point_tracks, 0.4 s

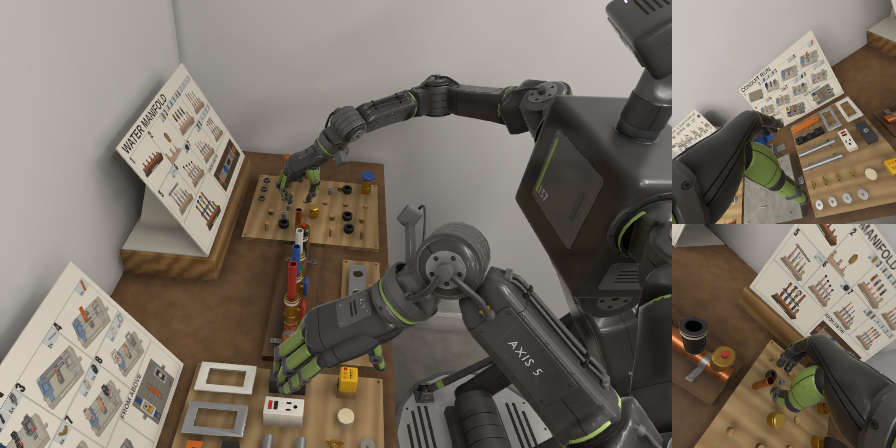R -90 -65 1196, -7 77 64, -100 -3 -8, 31, tips 15 24 124, 24 69 125, 6 70 126, -10 40 66, -21 39 60. L -4 174 608, -7 77 64, 99 1 11, 96, tips 15 12 123, 21 -106 124, 4 -106 125, -13 -107 122, -28 -104 102. Base. Camera 1635, 8 -77 -64
0: (299.5, 154.1, 1.119)
1: (308.6, 196.6, 1.198)
2: (287.7, 195.9, 1.194)
3: (0.015, 0.024, 0.124)
4: (0.024, 0.069, 0.125)
5: (0.006, 0.070, 0.126)
6: (-0.010, 0.040, 0.066)
7: (-0.021, 0.039, 0.060)
10: (339.4, 298.9, 0.532)
11: (377.6, 362.4, 0.615)
12: (284.6, 364.9, 0.602)
13: (0.015, 0.012, 0.123)
14: (0.021, -0.106, 0.124)
15: (0.004, -0.106, 0.125)
16: (-0.013, -0.107, 0.122)
17: (-0.028, -0.104, 0.102)
base: (0.000, 0.000, 0.000)

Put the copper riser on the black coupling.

0: (299.2, 156.3, 1.122)
1: (308.3, 198.5, 1.201)
2: (287.3, 197.9, 1.197)
4: (0.024, 0.070, 0.125)
5: (0.006, 0.069, 0.126)
10: (339.4, 299.4, 0.532)
11: (377.6, 362.8, 0.615)
12: (284.5, 365.2, 0.602)
